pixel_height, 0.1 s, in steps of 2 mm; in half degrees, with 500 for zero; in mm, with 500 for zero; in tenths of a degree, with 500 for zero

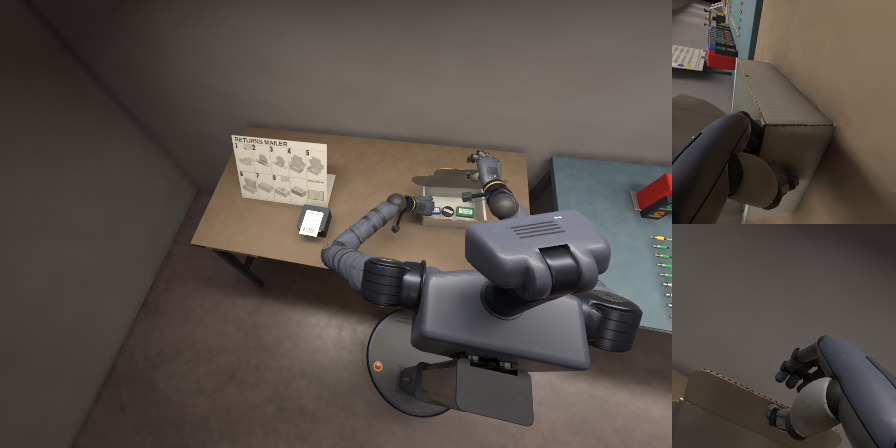R 376 880 645, -15 76 63, 12 -62 77, 27, tips 15 26 124, 21 68 125, 4 69 125, -13 69 122, -28 71 109. L 256 1142 640, 18 81 56, -95 0 31, 3, tips 16 -36 124, 21 -55 125, 1 -53 125, -12 -52 121, -28 -51 109. Base. Camera 2022, -9 89 45, 99 10 0

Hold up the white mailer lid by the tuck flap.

R467169558501498500495t500504499i500498499m500499500r500497500l500497500 L422208437500500500497t501466483i499521489m504512494r501502498l500501500 B500500500
